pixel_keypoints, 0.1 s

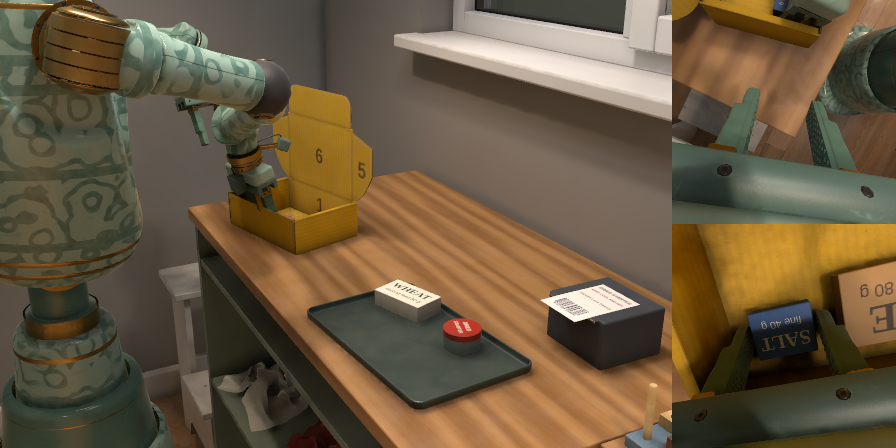R -149 -17 1705, 22 84 49, 62 27 -74, 56. L -258 -184 1764, 29 96 1, -77 24 -59, 43. Base. Camera 605, -3 -94 -35

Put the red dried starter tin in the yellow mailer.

R410394495416464495437479495 L363290500 B500500500
